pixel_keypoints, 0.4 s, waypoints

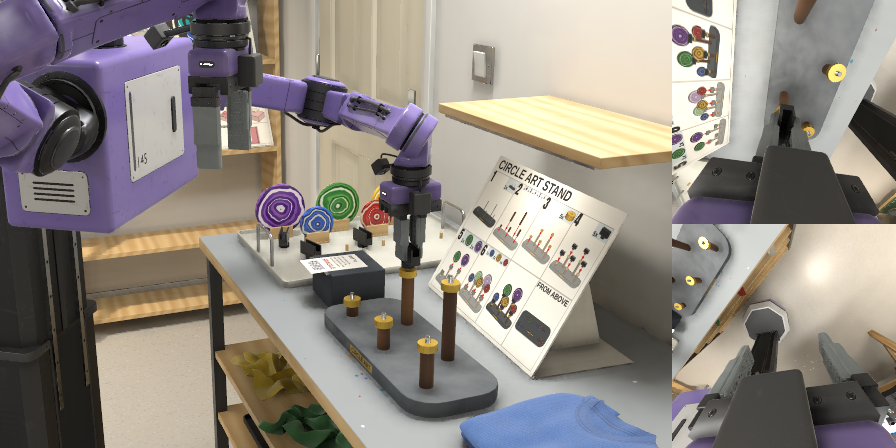R -134 -91 1070, 0 95 30, -23 29 -93, 94. L 125 46 1517, 0 95 30, -93 11 -36, 18. Base. Camera 665, 0 -95 -30

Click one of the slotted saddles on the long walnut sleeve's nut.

R385237500 L573451503566552505576550501 B500500500
